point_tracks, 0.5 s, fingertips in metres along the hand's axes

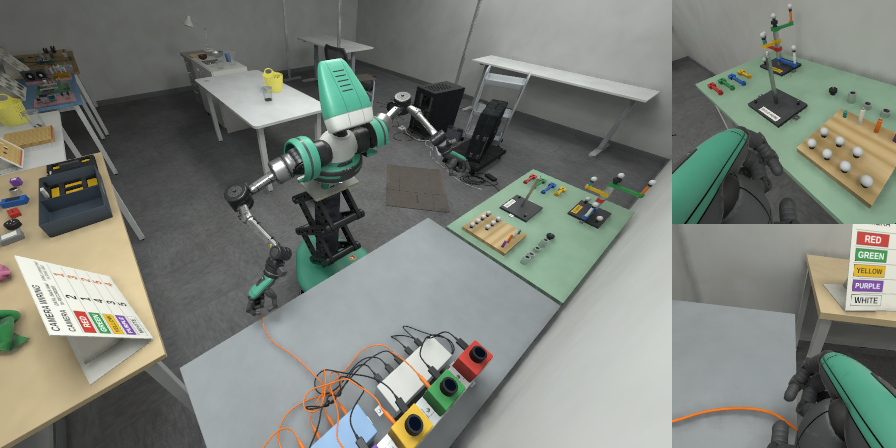R -251 316 988, 17 95 26, -92 25 -29, 11, tips 17 28 107, 18 65 108, 6 44 74, -10 40 66, -22 39 60. L 614 -235 1401, 9 97 24, -98 13 -17, 14, tips 17 -27 107, 17 -68 108, 6 -43 74, -10 -40 66, -21 -39 59. Base. Camera 1748, 2 -74 -68
0: (255.5, 282.3, 0.956)
1: (268.4, 311.1, 0.992)
2: (259.5, 314.2, 0.983)
3 thumb: (0.017, 0.028, 0.107)
4 index: (0.018, 0.065, 0.108)
5 middle: (0.006, 0.044, 0.074)
6 ring: (-0.010, 0.040, 0.066)
7 little: (-0.022, 0.039, 0.060)
10: (458.4, 151.3, 1.371)
11: (454.8, 176.3, 1.398)
12: (460.8, 175.6, 1.403)
13 thumb: (0.017, -0.027, 0.107)
14 index: (0.017, -0.068, 0.108)
15 middle: (0.006, -0.043, 0.074)
16 ring: (-0.010, -0.040, 0.066)
17 little: (-0.021, -0.039, 0.059)
base: (0.000, 0.000, 0.000)

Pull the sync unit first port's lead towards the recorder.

0: (253.0, 289.4, 0.966)
1: (265.7, 317.9, 1.001)
2: (256.8, 321.0, 0.992)
4 index: (0.017, 0.065, 0.108)
7 little: (-0.021, 0.039, 0.060)
10: (458.4, 151.3, 1.371)
11: (454.8, 176.3, 1.398)
12: (460.9, 175.6, 1.403)
